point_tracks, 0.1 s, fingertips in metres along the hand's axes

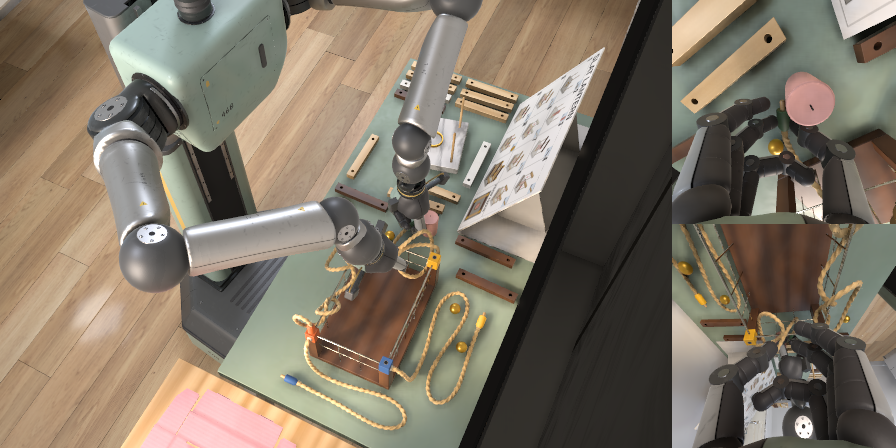R 92 69 1415, 23 17 96, -90 -34 28, 15, tips 0 -17 145, 23 20 147, 0 16 147, -23 -21 97. L 172 0 1646, 9 51 86, 45 75 -49, 11, tips 0 15 146, 23 -24 146, 0 -14 148, -23 22 98. Base. Camera 1442, -6 -52 -85
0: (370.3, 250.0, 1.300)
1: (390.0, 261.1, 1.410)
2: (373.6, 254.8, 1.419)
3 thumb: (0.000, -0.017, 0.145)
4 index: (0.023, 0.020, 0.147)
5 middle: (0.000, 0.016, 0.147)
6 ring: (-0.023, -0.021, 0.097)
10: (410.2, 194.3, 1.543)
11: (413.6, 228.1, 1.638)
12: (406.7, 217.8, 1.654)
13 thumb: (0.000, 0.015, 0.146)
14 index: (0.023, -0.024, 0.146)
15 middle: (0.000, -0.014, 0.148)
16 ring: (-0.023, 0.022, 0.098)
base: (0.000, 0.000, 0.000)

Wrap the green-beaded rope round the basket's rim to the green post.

0: (370.0, 249.9, 1.300)
1: (389.8, 261.1, 1.410)
2: (373.3, 254.7, 1.419)
6 ring: (-0.023, -0.021, 0.098)
10: (407.3, 190.3, 1.517)
11: (409.7, 222.9, 1.615)
12: (405.3, 216.3, 1.625)
13 thumb: (0.000, 0.012, 0.144)
15 middle: (0.000, -0.008, 0.146)
